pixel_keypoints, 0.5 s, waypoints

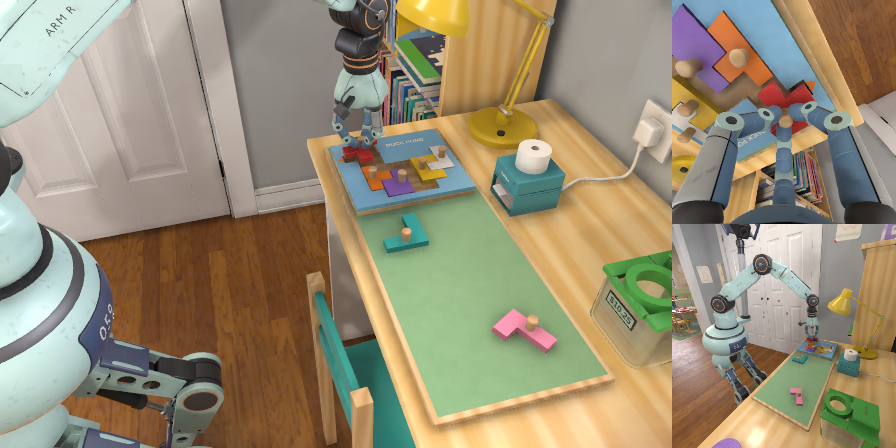R 50 -159 1014, 5 72 69, -60 -53 59, 7, tips 0 -11 145, 12 6 146, -9 5 146. Base. Camera 641, -4 -74 -68

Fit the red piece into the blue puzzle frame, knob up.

R526294506529382507522375503t500513493i482490488m518491488 B500500500
